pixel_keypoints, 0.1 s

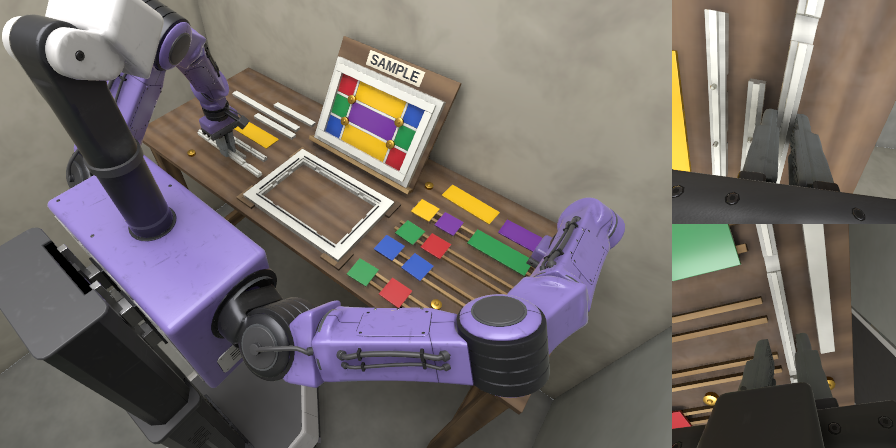R 420 132 821, 0 62 79, 75 52 -41, 23. L -314 -216 1153, 0 62 79, -67 59 -46, 15. Base. Camera 819, 0 -62 -79

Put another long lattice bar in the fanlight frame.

R727547500691585500711603500 L401333464405390468410384463
